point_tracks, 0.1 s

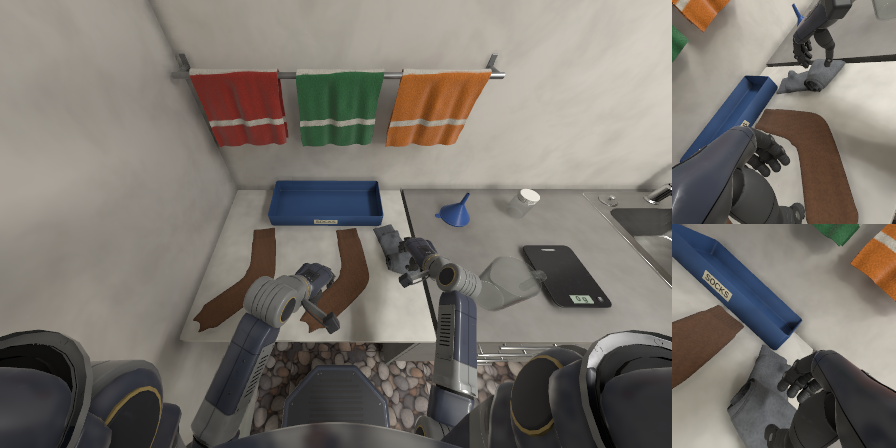R 225 111 726, -4 40 91, -18 -90 39, 40, tips 15 19 124, 21 74 125, 4 74 125, -12 75 122, -27 77 109. L -40 185 597, 0 61 79, -50 68 -53, 46, tips 15 -16 124, 21 -77 125, 4 -77 125, -12 -78 122, -28 -80 109. Base. Head 0 52. Camera 985, 0 -62 -79
0: (418.7, 245.7, 0.616)
1: (407.3, 266.3, 0.714)
2: (401.7, 248.4, 0.737)
3: (0.015, 0.019, 0.124)
4: (0.021, 0.074, 0.125)
5: (0.004, 0.074, 0.125)
6: (-0.012, 0.075, 0.122)
7: (-0.027, 0.077, 0.109)
10: (317.4, 272.6, 0.503)
11: (313.3, 303.1, 0.580)
12: (326.5, 282.1, 0.615)
13: (0.015, -0.016, 0.124)
14: (0.021, -0.077, 0.125)
15: (0.004, -0.077, 0.125)
16: (-0.012, -0.078, 0.122)
17: (-0.028, -0.080, 0.109)
base: (0.000, 0.000, 0.000)
head: (0.001, 0.906)

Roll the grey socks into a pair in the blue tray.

0: (417.2, 249.3, 0.613)
1: (406.0, 269.2, 0.712)
2: (402.5, 250.8, 0.735)
5: (0.004, 0.075, 0.125)
10: (317.4, 272.5, 0.503)
11: (313.2, 303.1, 0.580)
12: (326.4, 282.0, 0.615)
16: (-0.012, -0.077, 0.121)
17: (-0.027, -0.079, 0.109)
